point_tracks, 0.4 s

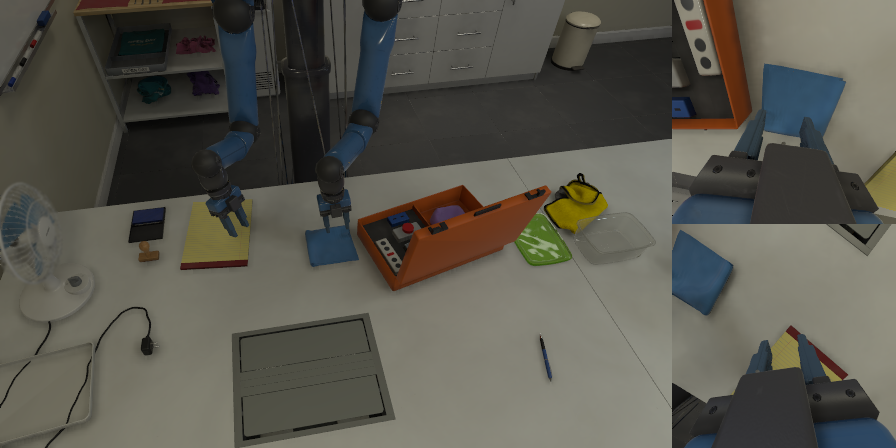R -289 11 1377, 26 77 58, -58 60 -55, 39. L 4 5 1454, 10 70 71, -98 19 -5, 50. Base. Camera 1182, 0 -67 -74
0: (221.0, 193.7, 1.307)
1: (244.1, 220.6, 1.393)
2: (230.3, 232.7, 1.361)
10: (332.3, 196.0, 1.369)
11: (325.1, 226.7, 1.452)
12: (347.2, 222.5, 1.455)
base: (0.000, 0.000, 0.000)

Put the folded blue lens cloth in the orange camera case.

0: (221.2, 193.7, 1.308)
1: (244.2, 220.7, 1.393)
2: (230.4, 232.7, 1.361)
10: (312.0, 205.0, 1.378)
11: (308.0, 233.8, 1.466)
12: (329.8, 228.8, 1.467)
